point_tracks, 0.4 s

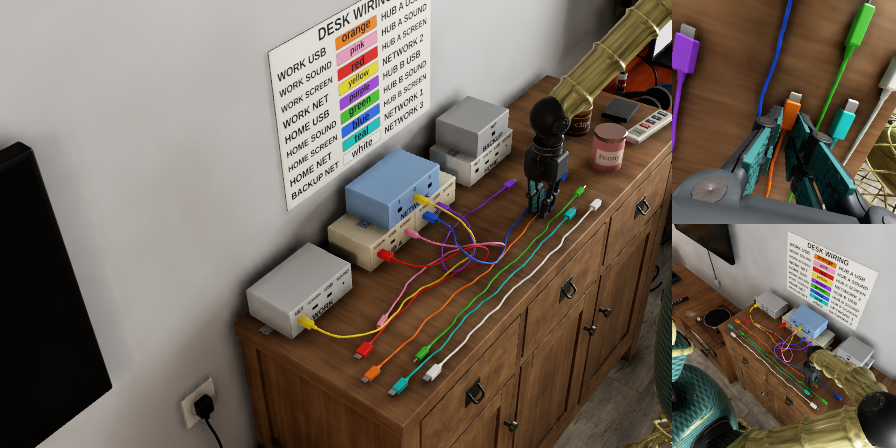R 468 -44 1935, 7 79 61, 76 36 -54, 15. Camera 1211, -6 -78 -62
0: (544.9, 160.0, 1.861)
1: (533.7, 201.2, 1.944)
2: (547.4, 206.5, 1.925)

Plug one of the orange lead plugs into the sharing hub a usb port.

0: (545.3, 157.3, 1.856)
1: (536.9, 199.8, 1.935)
2: (544.8, 202.8, 1.924)
